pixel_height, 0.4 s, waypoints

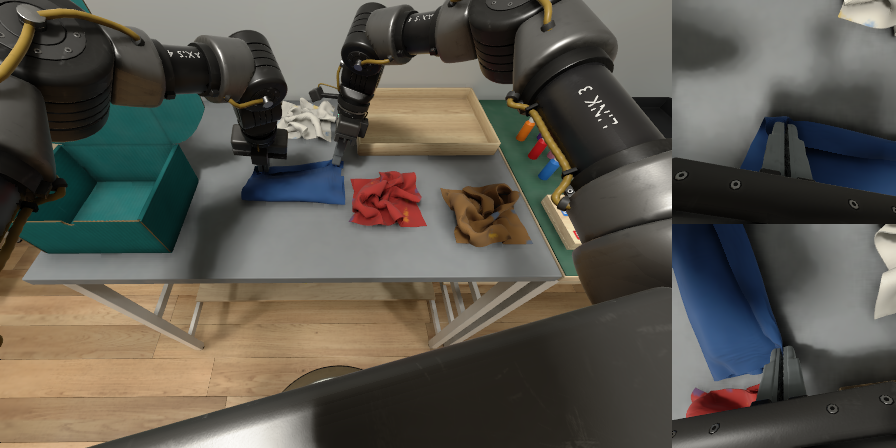R 3 481 535, -25 95 -17, 5 18 98, 2. L -176 478 506, -17 95 26, 98 17 6, 2. Base. Head -14 55. Camera 514, 0 82 57, 100 0 0

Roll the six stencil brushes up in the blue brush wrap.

R336161024497500500501 L264168026499500500501
